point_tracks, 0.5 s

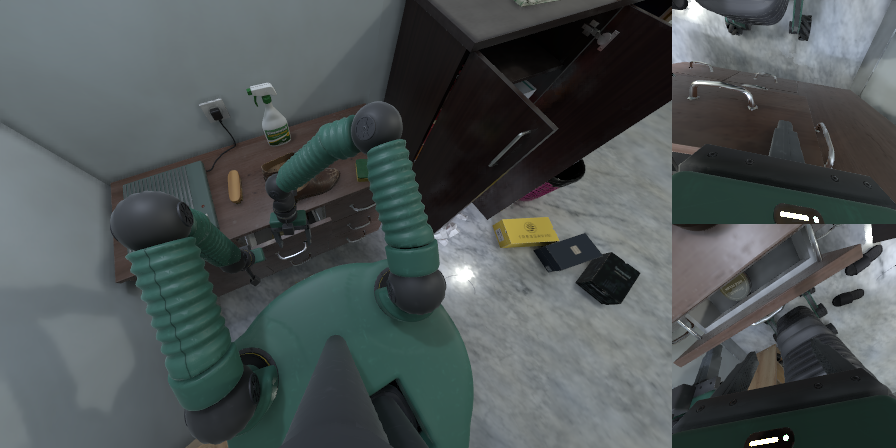R -148 67 812, 3 64 76, 100 -9 4, 90. L -314 134 886, -10 12 99, -94 31 -13, 0. Camera 1028, 0 -39 -92
0: (287.9, 219.8, 0.720)
1: (278.9, 242.8, 0.810)
2: (309.4, 240.0, 0.814)
10: (246.7, 258.0, 0.767)
11: (253.1, 257.8, 0.884)
12: (258.1, 256.2, 0.887)

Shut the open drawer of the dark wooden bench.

0: (287.9, 219.7, 0.720)
1: (278.9, 242.8, 0.810)
2: (309.4, 240.0, 0.814)
10: (246.0, 253.3, 0.786)
11: (249.9, 246.9, 0.902)
12: (254.9, 245.2, 0.904)
